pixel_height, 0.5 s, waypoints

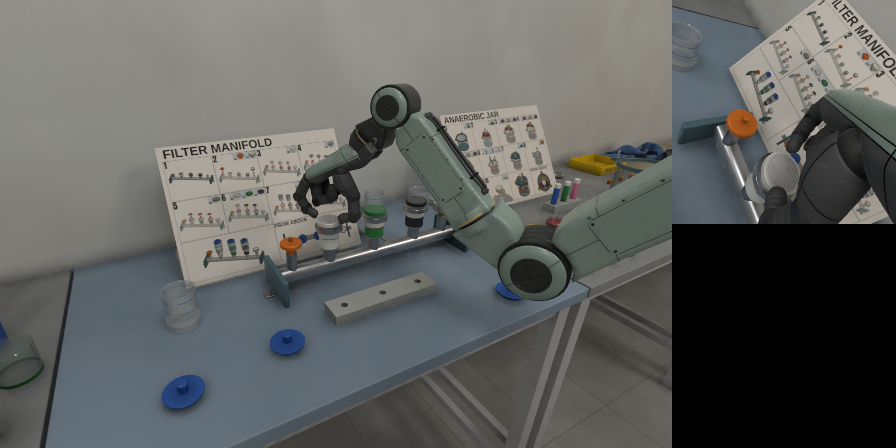R -17 335 716, 0 100 0, -90 0 44, 29, tips 22 22 130, 22 87 131, 8 54 76, -14 52 68. Camera 473, 0 43 90, 100 0 0

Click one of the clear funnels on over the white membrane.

R327196187500500500503t499498501i499504502m500498513r501496512
